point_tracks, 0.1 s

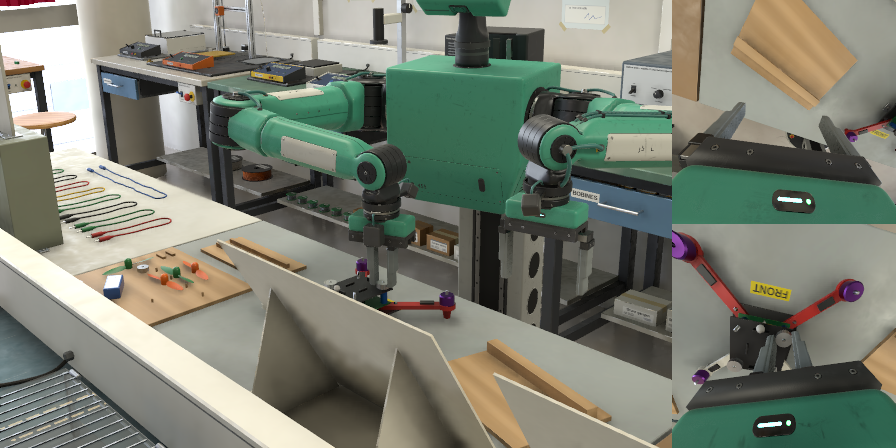R 85 99 1522, 4 94 33, 89 12 -44, 23. L 313 80 1270, 4 94 33, -79 -17 58, 110. Base. Camera 680, -4 -94 -33
0: (380.6, 214.7, 1.483)
1: (371.1, 275.8, 1.532)
2: (393.1, 279.3, 1.513)
10: (545.8, 200.4, 1.230)
11: (503.1, 267.5, 1.308)
12: (584.0, 285.5, 1.232)
base: (0.000, 0.000, 0.000)

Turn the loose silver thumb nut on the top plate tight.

0: (380.6, 214.6, 1.483)
1: (376.0, 274.4, 1.537)
2: (387.7, 280.5, 1.509)
10: (545.5, 200.4, 1.230)
11: (503.0, 267.5, 1.308)
12: (583.8, 285.4, 1.232)
